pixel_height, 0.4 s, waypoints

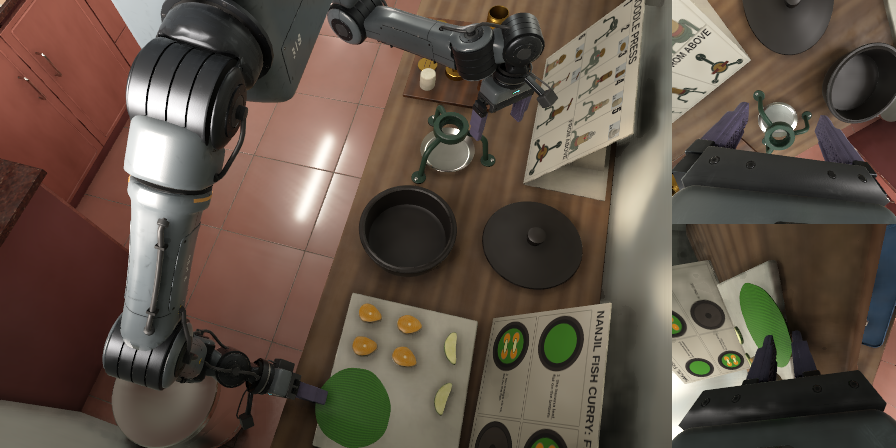R -163 1094 124, 74 64 -20, -62 77 17, 24. L 244 878 643, -3 99 -11, -89 -8 -46, 94. Base. Camera 1120, -10 90 43, 99 11 0

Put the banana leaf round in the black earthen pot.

R316395026500500500476 L496122243 B500500500
